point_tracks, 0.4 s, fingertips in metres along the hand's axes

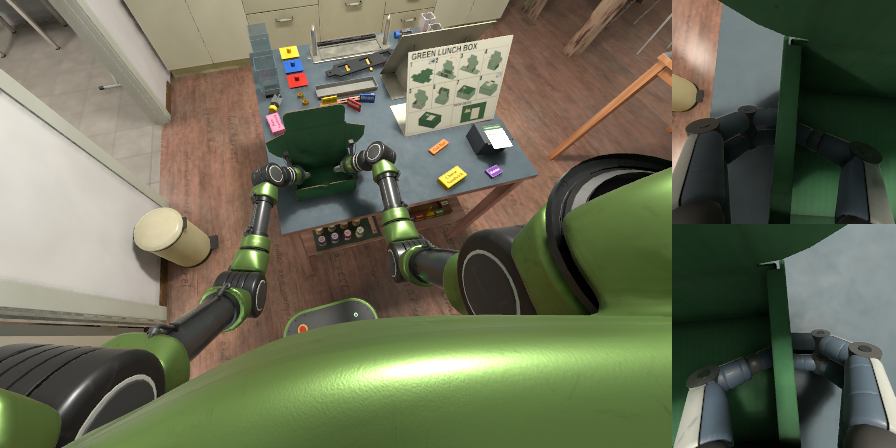R 48 -223 986, -10 -12 99, 97 -21 8, 4, tips 0 -9 127, 12 12 130, -12 12 128. L -165 -177 965, -14 -11 98, 97 -20 11, 4, tips 0 9 126, 12 -11 129, -12 -11 129. Base. Camera 821, 0 -41 -91
0: (352.1, 163.6, 0.868)
1: (344.1, 167.7, 0.986)
2: (349.9, 166.6, 0.987)
3 thumb: (0.000, -0.009, 0.127)
4 index: (0.012, 0.012, 0.130)
5 middle: (-0.012, 0.012, 0.128)
10: (291.7, 175.2, 0.847)
11: (295.8, 177.1, 0.966)
12: (289.8, 178.2, 0.964)
13 thumb: (0.000, 0.009, 0.126)
14 index: (0.012, -0.011, 0.129)
15 middle: (-0.012, -0.011, 0.129)
base: (0.000, 0.000, 0.000)

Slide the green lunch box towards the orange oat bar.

0: (360.3, 152.9, 0.893)
1: (351.6, 158.0, 1.010)
2: (356.3, 157.0, 1.012)
3 thumb: (0.000, 0.007, 0.115)
4 index: (0.012, -0.005, 0.121)
5 middle: (-0.012, 0.004, 0.123)
10: (301.7, 164.3, 0.868)
11: (304.0, 167.4, 0.988)
12: (299.0, 168.3, 0.985)
13 thumb: (0.000, -0.005, 0.115)
14 index: (0.012, 0.004, 0.121)
15 middle: (-0.012, -0.001, 0.122)
